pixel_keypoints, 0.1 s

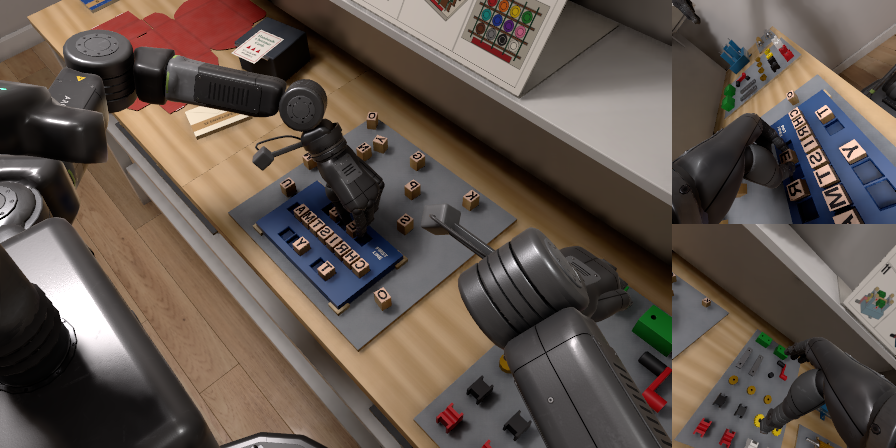R 228 99 627, 11 60 79, 77 -55 32, 96, tips 15 -12 123, 21 106 124, 4 106 125, -13 107 122, -28 104 102. L 30 3 990, 11 60 79, -66 -55 51, 7, tips 14 -32 124, 15 -61 127, 7 -45 63, -10 -43 56, -22 -42 51. Base. Camera 1612, -11 -60 -79

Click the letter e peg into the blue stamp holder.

R735542500 L511430501511494502524509500t500500500i500499499r500500500l500500500
